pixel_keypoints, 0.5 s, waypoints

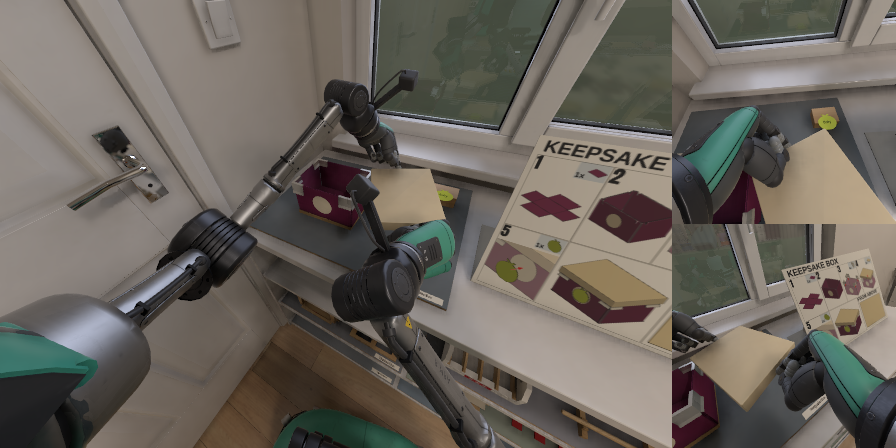R 135 13 410, 2 -7 100, 97 -25 -3, 0, tips 21 44 80, 17 48 125, 6 43 74, -10 40 66, -22 39 59. L 149 -134 545, 48 77 42, -26 58 -77, 0, tips 21 -44 80, 17 -50 125, 6 -43 75, -10 -40 66, -22 -39 60. Base. Camera 458, -6 -69 -72

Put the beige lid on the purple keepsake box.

R605482576559486545568479554t500500500i498508502m500500500r500500500l500500501 L504341516530408529528404530t501500500i503517493m500500500r500500501l500500500 B500500500
